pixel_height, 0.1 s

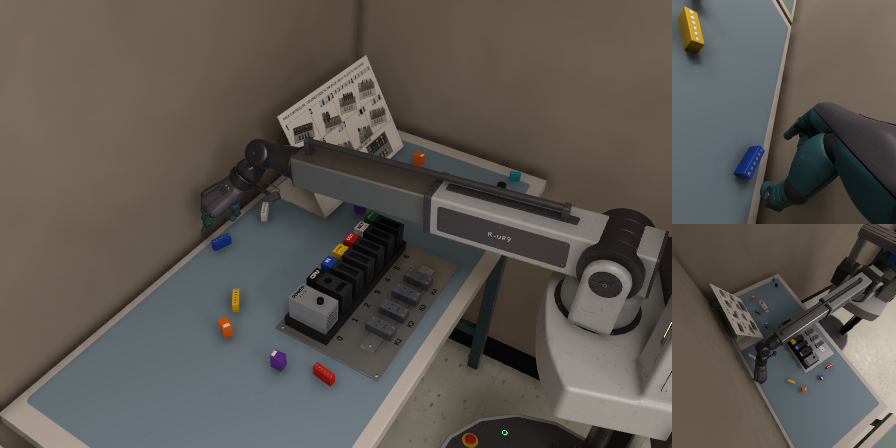R -276 1064 1239, -21 94 28, -80 0 -61, 40, tips 15 7 122, 15 88 122, 6 36 87, -9 31 78, -19 32 70. Base. Camera 1142, 1 65 76, 100 -1 0

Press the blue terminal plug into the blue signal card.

R217223077500500500501i500500500m500500500r500500500l500500501
